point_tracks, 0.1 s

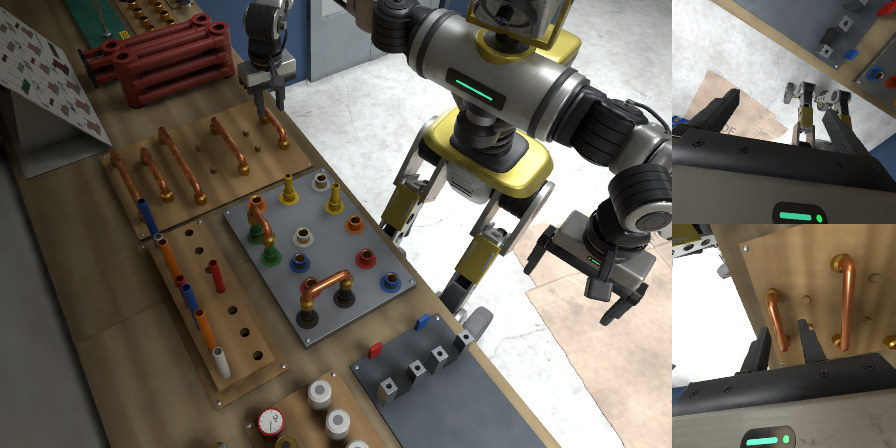R -144 -256 1137, -4 59 80, -84 41 -34, 36. L 333 95 739, -4 59 81, -75 -55 37, 110. Base. Camera 1682, 4 -59 -81
0: (265.6, 60.8, 1.040)
1: (280.8, 102.6, 1.146)
2: (258.1, 111.3, 1.127)
10: (606.6, 242.1, 0.642)
11: (527.7, 262.9, 0.763)
12: (610.9, 317.3, 0.715)
base: (0.000, 0.000, 0.000)

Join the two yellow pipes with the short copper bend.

0: (266.9, 60.9, 1.069)
1: (281.6, 101.8, 1.175)
2: (259.4, 110.0, 1.156)
10: (606.4, 242.2, 0.642)
11: (527.5, 263.0, 0.763)
12: (610.8, 317.4, 0.715)
